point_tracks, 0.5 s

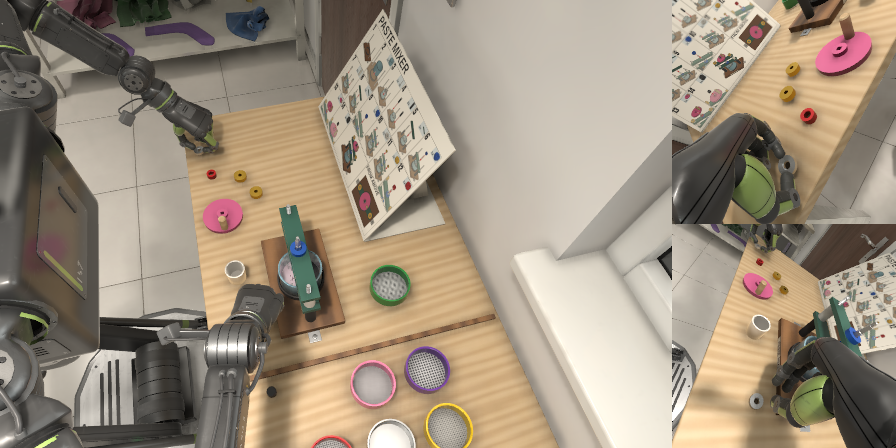R -147 176 871, -2 51 86, 9 -86 51, 9, tips 14 35 124, 24 59 126, 6 58 125, -9 40 66, -21 39 60. L -328 -179 1171, 0 54 84, -97 -22 14, 9, tips 18 -29 107, 18 -62 108, 6 -45 65, -10 -41 58, -22 -41 52. Base. Camera 916, 2 -53 -85
0: (244.1, 295.2, 0.768)
1: (252.2, 328.1, 0.864)
2: (255.1, 312.7, 0.879)
3: (0.014, 0.035, 0.124)
4: (0.024, 0.059, 0.126)
5: (0.006, 0.058, 0.125)
6: (-0.009, 0.040, 0.066)
7: (-0.021, 0.039, 0.060)
10: (187.3, 113.6, 1.070)
11: (194.6, 148.4, 1.173)
12: (205.8, 150.8, 1.169)
13: (0.018, -0.029, 0.107)
14: (0.018, -0.062, 0.108)
15: (0.006, -0.045, 0.065)
16: (-0.010, -0.041, 0.058)
17: (-0.022, -0.041, 0.052)
base: (0.000, 0.000, 0.000)

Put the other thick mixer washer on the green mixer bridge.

0: (244.3, 295.1, 0.768)
1: (252.3, 328.0, 0.864)
2: (255.2, 312.6, 0.879)
3: (0.015, 0.035, 0.124)
6: (-0.010, 0.040, 0.065)
10: (186.1, 109.8, 1.061)
11: (195.3, 145.7, 1.163)
12: (202.9, 147.3, 1.160)
13: (0.018, -0.032, 0.105)
14: (0.019, -0.058, 0.106)
16: (-0.010, -0.043, 0.057)
17: (-0.021, -0.040, 0.052)
